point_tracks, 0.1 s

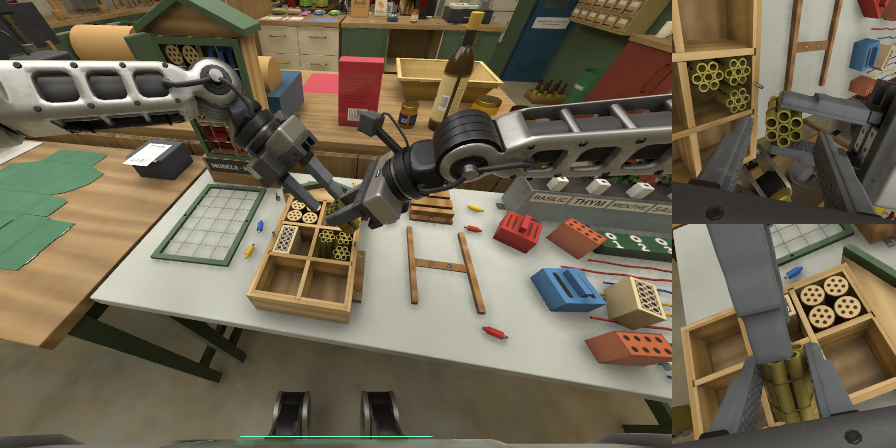R 4 -24 392, -67 29 68, 33 -71 62, 35. L -22 -45 382, 67 64 38, 67 -29 -68, 50. Base. Head 0 49. Camera 444, 0 -66 -75
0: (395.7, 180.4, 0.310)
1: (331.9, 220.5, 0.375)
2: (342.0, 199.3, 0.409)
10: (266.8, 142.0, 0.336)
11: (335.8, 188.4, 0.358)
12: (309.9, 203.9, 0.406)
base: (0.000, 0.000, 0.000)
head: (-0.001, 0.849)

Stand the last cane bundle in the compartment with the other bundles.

0: (395.7, 180.4, 0.310)
1: (332.4, 219.3, 0.377)
2: (341.4, 200.4, 0.407)
10: (274.3, 150.0, 0.342)
11: (341.8, 195.2, 0.363)
12: (315.6, 209.6, 0.412)
head: (-0.001, 0.847)
